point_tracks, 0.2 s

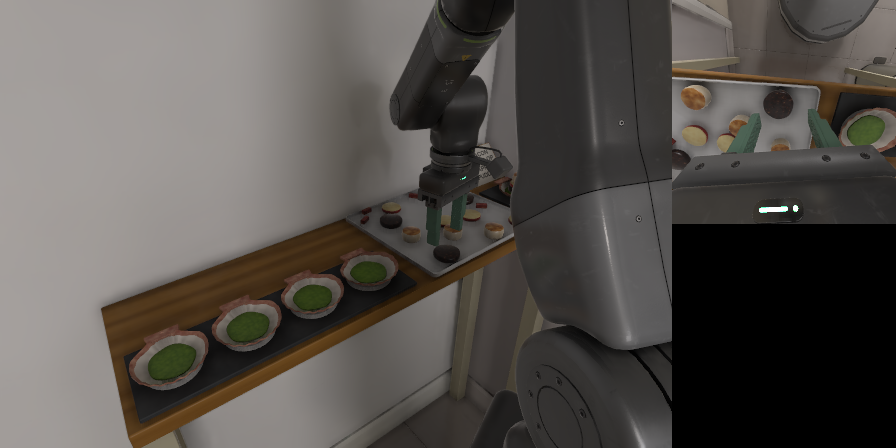R 194 11 728, 5 87 49, -73 37 -58, 61. Base. Camera 443, -6 -87 -49
0: (449.8, 165.9, 0.669)
1: (457.0, 220.9, 0.751)
2: (430.6, 238.2, 0.704)
base: (0.000, 0.000, 0.000)

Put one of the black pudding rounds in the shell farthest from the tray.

0: (454.3, 167.4, 0.675)
1: (463.4, 222.8, 0.753)
2: (432.6, 237.9, 0.714)
